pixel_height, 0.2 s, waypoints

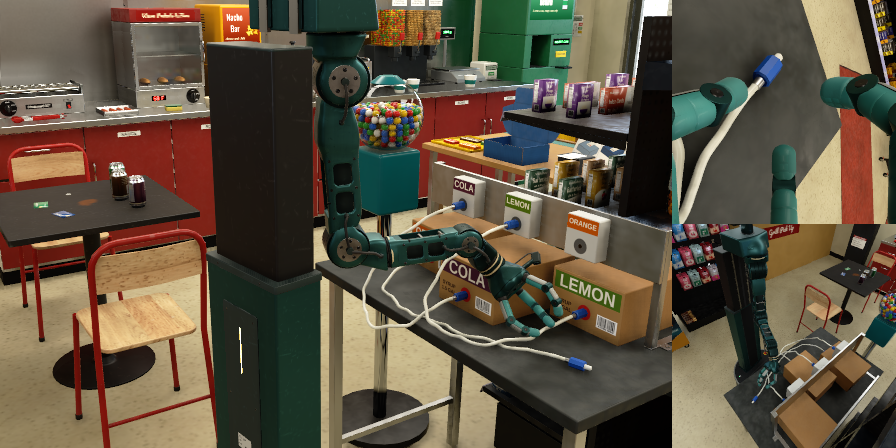R 452 655 1369, 61 54 -59, -41 -42 -81, 55, tips 0 -36 153, 31 18 153, -31 18 152. Base. Camera 739, 0 31 95, 100 0 0

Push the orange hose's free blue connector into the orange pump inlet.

R551325077500499501487t500505500i495497500m509495500 B500500500
